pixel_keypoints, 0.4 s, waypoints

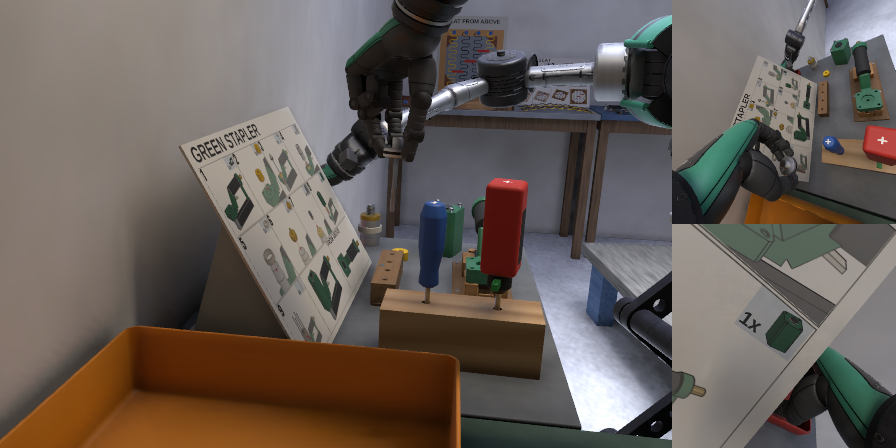R -70 13 1234, -16 94 30, -96 -21 16, 33, tips 16 25 124, 21 70 125, 4 75 125, -12 66 122, -28 68 109. L 65 -84 727, -4 98 18, 44 18 -88, 23, tips 15 -23 124, 24 -60 126, 6 -62 125, -11 -43 56, -22 -42 51. Base. Camera 1186, 2 -96 -27

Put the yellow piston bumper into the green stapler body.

R478373492482474493456466491t500499500i500500500m500496500r500504500l500505500 L566210500566384509553380491t501492498i498504499m500504499r500500500l501501501
